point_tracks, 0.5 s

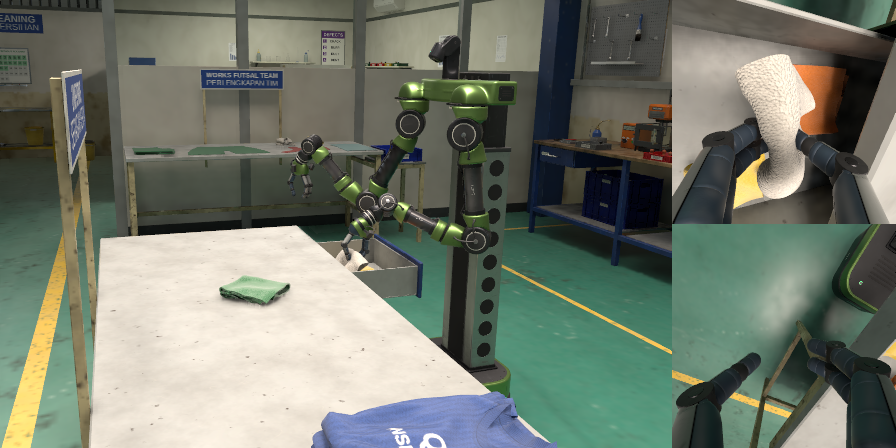R -162 -133 2835, -2 97 23, 77 16 -61, 50, tips 0 -34 145, 12 33 146, -12 33 147. L 59 125 2369, -30 95 13, -90 -23 -37, 7, tips 0 12 143, 12 -12 144, -12 -13 145. Base. Camera 1441, 1 -97 -23
0: (298.6, 166.0, 2.808)
1: (292.6, 191.9, 2.857)
2: (304.4, 194.0, 2.814)
3: (0.000, -0.034, 0.145)
4: (0.012, 0.033, 0.146)
5: (-0.012, 0.033, 0.147)
10: (360.8, 226.1, 2.354)
11: (347.6, 256.0, 2.364)
12: (354.1, 257.6, 2.374)
13: (0.000, 0.012, 0.143)
14: (0.012, -0.012, 0.144)
15: (-0.012, -0.013, 0.145)
base: (0.000, 0.000, 0.000)

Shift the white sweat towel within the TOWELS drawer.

0: (298.6, 165.9, 2.808)
1: (292.6, 191.9, 2.857)
2: (304.4, 193.9, 2.814)
3: (0.000, -0.035, 0.145)
4: (0.012, 0.034, 0.146)
5: (-0.012, 0.034, 0.147)
10: (371.7, 229.7, 2.371)
11: (359.4, 259.6, 2.383)
12: (364.1, 260.7, 2.390)
13: (0.000, -0.007, 0.133)
14: (0.012, 0.003, 0.138)
15: (-0.012, 0.005, 0.138)
